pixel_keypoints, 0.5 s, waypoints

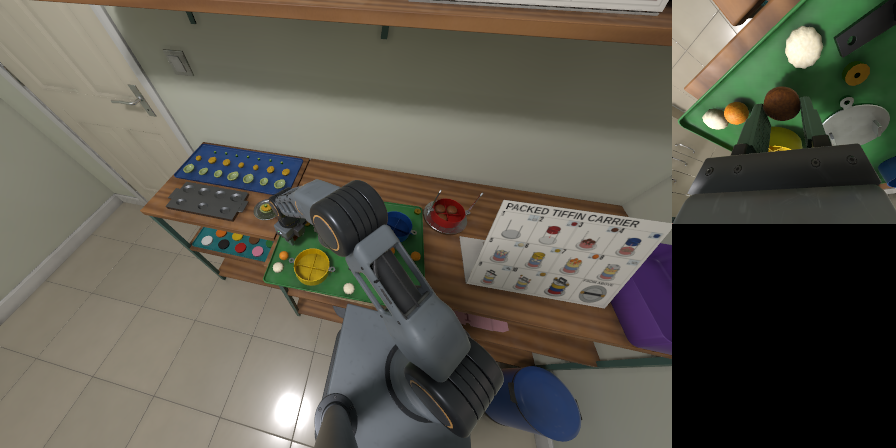R -150 43 808, -1 56 83, 60 -66 45, 39. Base. Head 14 55. Camera 744, 0 -57 -82

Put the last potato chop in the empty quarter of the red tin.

R491470481485504496499500472 B500500500
